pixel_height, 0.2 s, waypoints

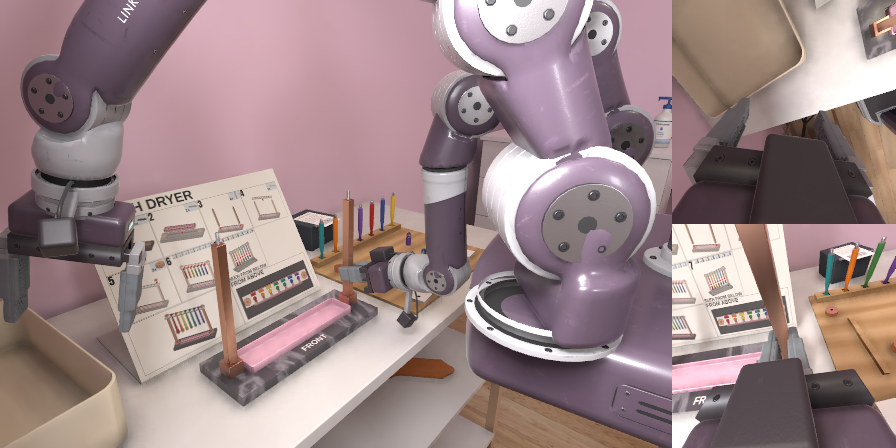R 24 393 786, -71 31 64, 67 0 74, 15. L -277 237 390, -25 97 3, 95 24 18, 94. Base. Camera 486, 0 35 94, 100 1 0

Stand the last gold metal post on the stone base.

R348271091500500500485 L073310249500500500500 B500500500
